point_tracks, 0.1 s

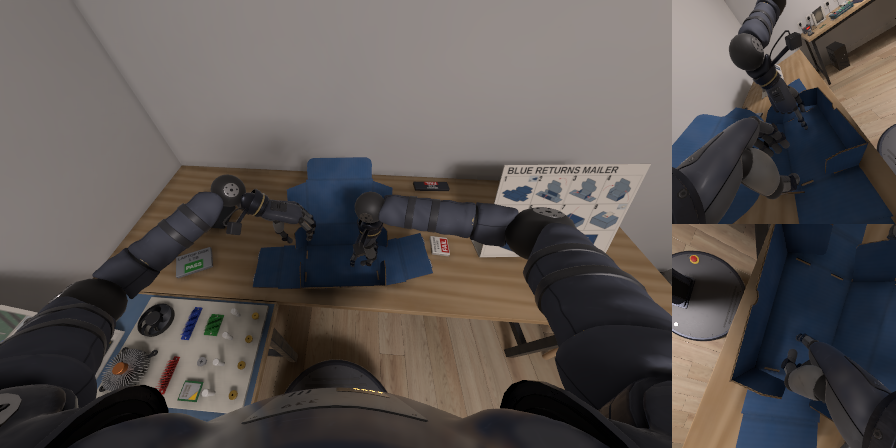R 131 118 673, 65 63 43, -68 23 70, 0, tips 30 83 88, 21 140 100, 5 40 64, -10 38 59, -21 38 54. L -106 39 642, 19 65 74, -98 21 7, 40, tips 15 -19 125, 21 -74 125, 4 -74 125, -12 -75 121, -28 -77 109. Base. Head -1 52. Camera 665, 0 -61 -79
0: (354.1, 238.6, 0.622)
1: (381.4, 262.0, 0.666)
2: (376.0, 262.7, 0.680)
3: (0.030, 0.083, 0.088)
4: (0.021, 0.140, 0.100)
5: (0.005, 0.040, 0.064)
6: (-0.010, 0.038, 0.059)
7: (-0.021, 0.038, 0.054)
10: (282.8, 207.2, 0.554)
11: (287.9, 238.8, 0.644)
12: (308.1, 234.4, 0.640)
13: (0.015, -0.019, 0.125)
14: (0.021, -0.074, 0.125)
15: (0.004, -0.074, 0.125)
16: (-0.012, -0.075, 0.121)
17: (-0.028, -0.077, 0.109)
base: (0.000, 0.000, 0.000)
head: (-0.010, 0.911)

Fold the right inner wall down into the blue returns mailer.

0: (354.4, 239.2, 0.625)
1: (382.3, 262.4, 0.668)
2: (377.0, 263.2, 0.682)
3: (0.030, 0.083, 0.087)
4: (0.028, 0.140, 0.099)
7: (-0.020, 0.038, 0.055)
10: (280.1, 203.2, 0.569)
11: (286.1, 233.7, 0.662)
12: (305.5, 231.9, 0.651)
13: (0.015, -0.019, 0.124)
17: (-0.028, -0.076, 0.109)
base: (0.000, 0.000, -0.001)
